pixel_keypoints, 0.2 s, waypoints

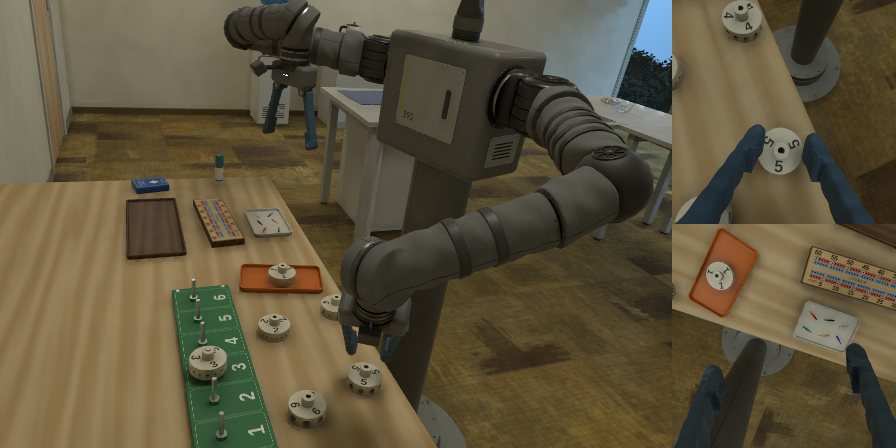R -106 -200 1199, -11 89 44, -75 -36 56, 124. L 56 204 872, 0 57 82, 98 18 -12, 40. Camera 637, 11 -89 -44

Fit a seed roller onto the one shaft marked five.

R457289500 L534656513
